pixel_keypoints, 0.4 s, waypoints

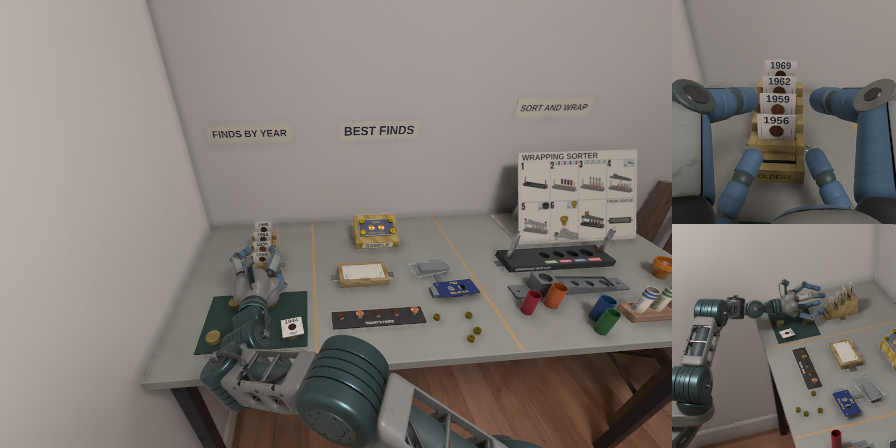R -195 99 779, -11 -48 87, 72 56 41, 69, tips 0 -44 158, 44 0 157, 0 44 158, -44 0 158. Base. Camera 1398, 0 -84 -55

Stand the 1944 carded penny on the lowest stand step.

R441615359426576413458612386t500500500i500500500m500500499r500500499 B500500500
